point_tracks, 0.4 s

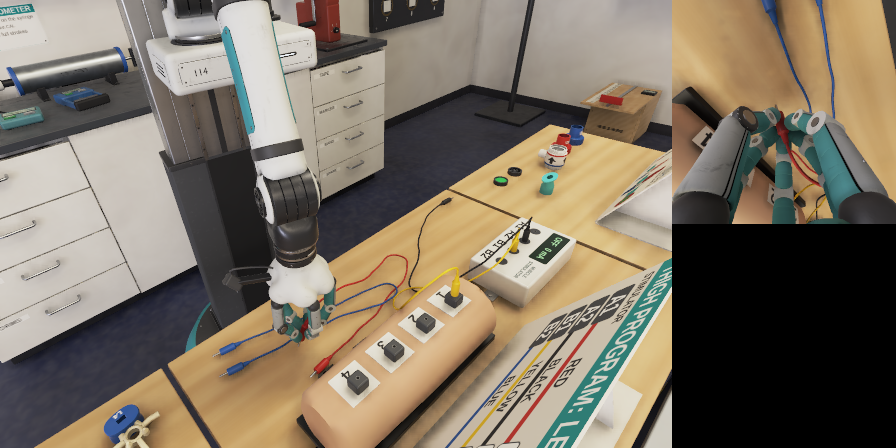R -50 169 669, 5 82 57, 70 -44 57, 12, tips 0 -20 150, 13 -3 147, 7 9 148, -7 9 148, -11 -4 147. Base. Camera 581, -6 -81 -58
0: (297.6, 269.9, 0.601)
1: (297.9, 330.4, 0.660)
2: (312.2, 319.2, 0.678)
3: (0.000, -0.020, 0.150)
4: (0.013, -0.003, 0.147)
5: (0.007, 0.009, 0.148)
6: (-0.007, 0.009, 0.148)
7: (-0.011, -0.004, 0.147)
base: (0.000, 0.000, 0.000)

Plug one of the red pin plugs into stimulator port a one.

0: (307.8, 239.0, 0.600)
1: (310.8, 300.3, 0.662)
2: (319.7, 293.7, 0.673)
3: (0.000, -0.017, 0.149)
4: (0.007, -0.003, 0.144)
5: (0.004, 0.006, 0.146)
6: (-0.004, 0.005, 0.145)
7: (-0.007, -0.003, 0.144)
